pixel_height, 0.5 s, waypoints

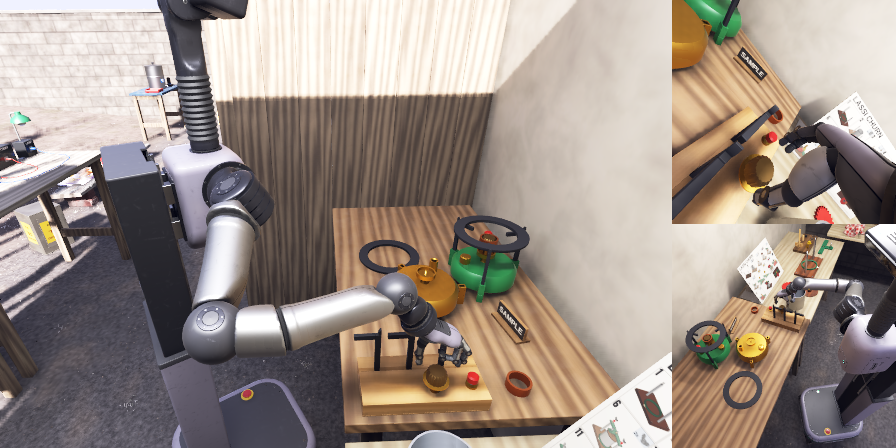R 194 575 504, 0 100 0, 100 0 2, 60, tips 12 3 105, 20 76 105, 5 75 106, -8 34 55. Base. Camera 697, 0 48 88, 100 1 0

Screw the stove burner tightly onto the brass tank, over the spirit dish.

R436371088500500500493t500506500i500496500m501496500r499500499 B500500500
